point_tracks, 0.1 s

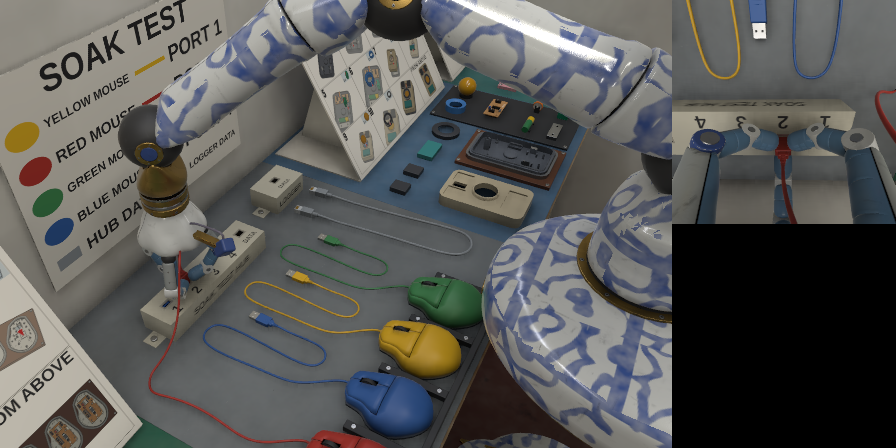R -220 84 879, -2 74 67, -87 33 -38, 11, tips 0 -15 133, 12 5 132, -11 5 131. Base. Camera 675, 0 -76 -65
0: (169.5, 219.2, 0.798)
1: (193.5, 276.9, 0.884)
2: (173.1, 284.6, 0.873)
3: (0.000, -0.015, 0.133)
4: (0.012, 0.005, 0.132)
5: (-0.011, 0.005, 0.131)
base: (0.000, 0.000, 0.000)

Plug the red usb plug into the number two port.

0: (169.0, 218.5, 0.797)
1: (194.1, 275.9, 0.884)
2: (171.7, 284.3, 0.871)
3: (0.000, -0.017, 0.132)
4: (0.014, 0.008, 0.131)
5: (-0.012, 0.006, 0.130)
